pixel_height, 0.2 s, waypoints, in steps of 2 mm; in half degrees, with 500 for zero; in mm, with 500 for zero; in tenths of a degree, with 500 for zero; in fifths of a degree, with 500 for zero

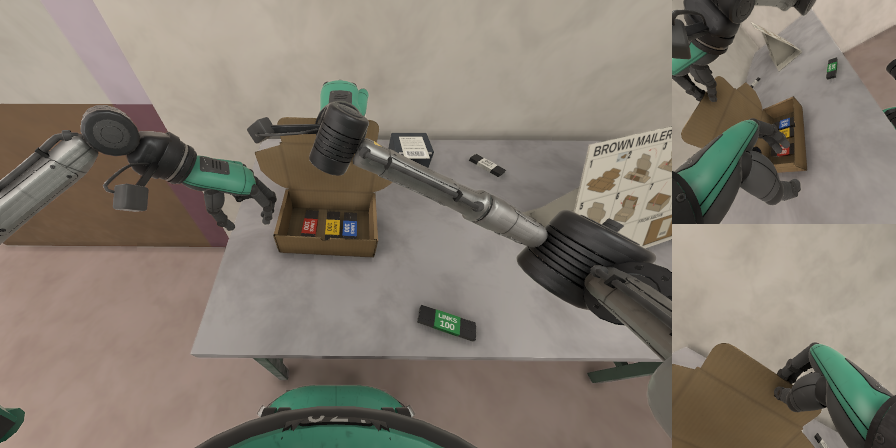R -3 262 460, 3 80 60, 5 -60 80, 0, tips 15 40 125, 23 54 126, 6 54 125, -10 40 62, -21 40 56. L -164 357 295, 0 100 0, -94 0 -34, 48, tips 15 -15 125, 24 -78 125, 6 -78 125, -10 -41 66, -22 -40 59. Base. Head 0 46. Camera 1320, 0 78 62, 100 0 0

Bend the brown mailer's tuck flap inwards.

R334136521522500499500t502518493i498489496m500493496r500500498l500500499 L247219482500500500499t500499500i501500500m500500500r500500500l500500500 B500500500
